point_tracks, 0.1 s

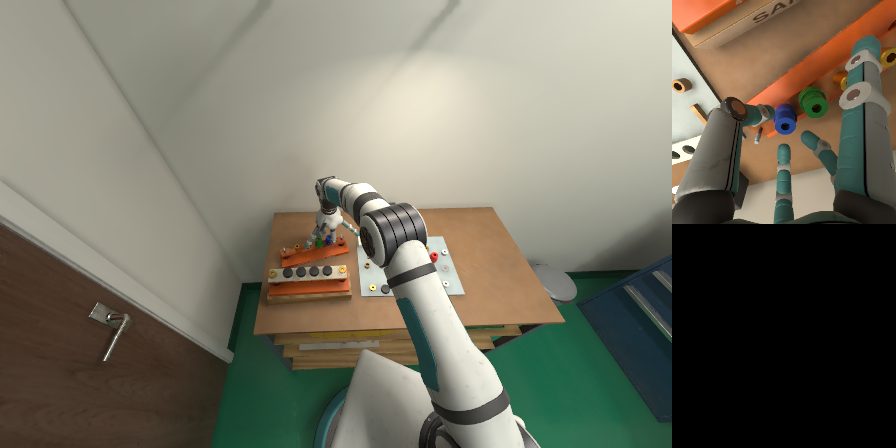R -25 44 989, 0 65 76, -28 -73 62, 45, tips 0 -31 146, 103 -34 137, 18 25 147, -18 25 146, -107 -35 134. Base. Camera 1738, 0 -65 -76
0: (328.2, 213.9, 0.898)
1: (331.0, 239.9, 0.969)
2: (326.8, 227.9, 1.010)
3: (0.000, -0.031, 0.146)
4: (0.103, -0.034, 0.137)
5: (0.018, 0.025, 0.147)
6: (-0.018, 0.025, 0.146)
7: (-0.107, -0.035, 0.134)
base: (0.000, 0.000, 0.000)

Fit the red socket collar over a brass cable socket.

0: (332.8, 212.7, 0.890)
1: (335.5, 239.2, 0.960)
2: (330.8, 226.7, 1.002)
3: (0.000, -0.032, 0.146)
4: (0.107, -0.035, 0.134)
5: (0.019, 0.026, 0.147)
6: (-0.019, 0.026, 0.146)
7: (-0.112, -0.036, 0.130)
